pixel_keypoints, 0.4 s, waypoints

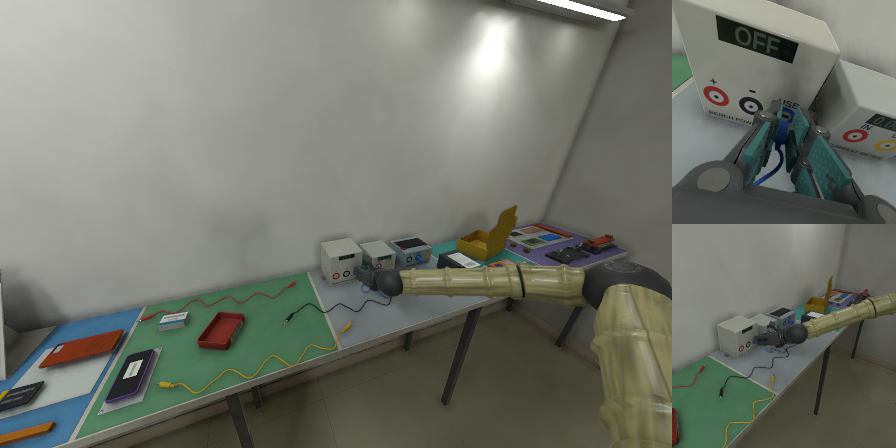R 104 203 939, -32 7 94, 93 -14 33, 16. Camera 638, 0 -92 -40

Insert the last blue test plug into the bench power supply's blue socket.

R536575508521570509525568504
